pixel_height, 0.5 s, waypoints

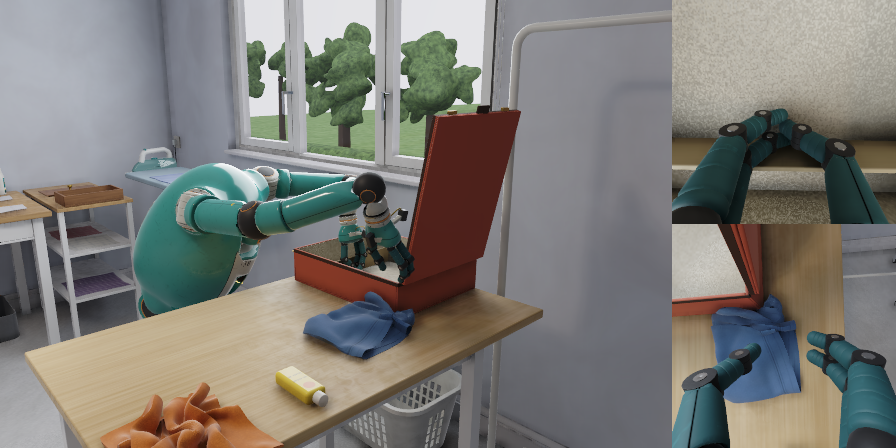R 130 436 1262, 26 91 33, 67 8 -74, 50, tips 0 -34 145, 12 33 146, -12 33 147. L 55 594 1740, 13 98 -14, -77 1 -64, 0, tips 0 3 142, 12 -4 147, -12 6 139. Base. Camera 624, 0 25 97, 100 1 0

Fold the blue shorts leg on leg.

R391268189500500500501t500499499i500500500m500501500 L353267029499498499500t500505502i500502499m500486506 B500500500
